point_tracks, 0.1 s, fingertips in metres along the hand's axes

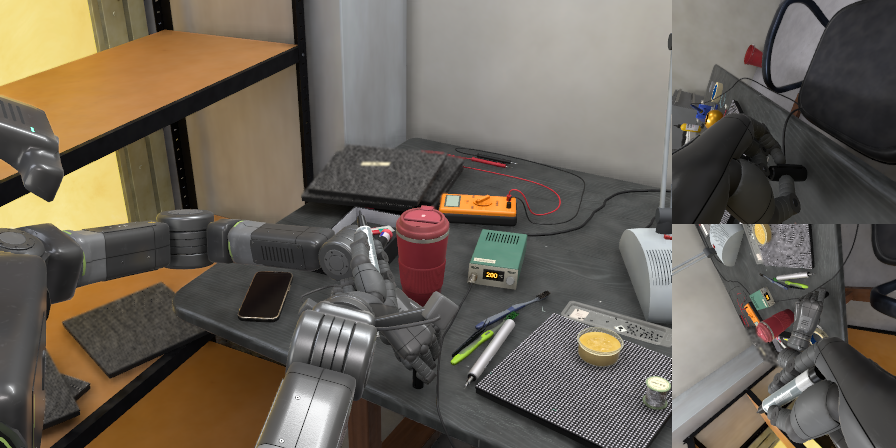R 35 30 894, -8 -74 66, 38 60 71, 8, tips 15 31 124, 25 54 126, 6 54 125, -10 43 56, -22 42 51. L 129 233 1208, 35 72 60, -53 -37 76, 5, tips 18 -32 106, 18 -60 108, 6 -44 64, -10 -41 58, -22 -41 52. Camera 1546, -4 -88 -46
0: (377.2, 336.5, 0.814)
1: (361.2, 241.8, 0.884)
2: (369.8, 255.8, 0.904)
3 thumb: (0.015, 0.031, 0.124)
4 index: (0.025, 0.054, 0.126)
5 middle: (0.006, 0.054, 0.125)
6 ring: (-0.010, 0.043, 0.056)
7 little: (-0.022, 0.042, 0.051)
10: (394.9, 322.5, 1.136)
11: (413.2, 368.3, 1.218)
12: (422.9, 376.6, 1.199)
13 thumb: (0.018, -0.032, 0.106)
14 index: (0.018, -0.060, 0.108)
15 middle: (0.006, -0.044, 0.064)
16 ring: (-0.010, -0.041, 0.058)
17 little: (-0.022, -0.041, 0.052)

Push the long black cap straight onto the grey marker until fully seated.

0: (378.1, 337.2, 0.813)
1: (363.3, 244.5, 0.885)
2: (369.4, 254.4, 0.900)
3 thumb: (0.018, 0.043, 0.121)
4 index: (0.022, 0.044, 0.122)
5 middle: (0.006, 0.051, 0.124)
6 ring: (-0.010, 0.043, 0.055)
7 little: (-0.021, 0.041, 0.051)
10: (394.7, 320.8, 1.136)
11: (413.9, 367.5, 1.215)
12: (421.7, 374.2, 1.200)
13 thumb: (0.018, -0.041, 0.102)
14 index: (0.020, -0.051, 0.104)
15 middle: (0.006, -0.045, 0.063)
17 little: (-0.021, -0.041, 0.052)
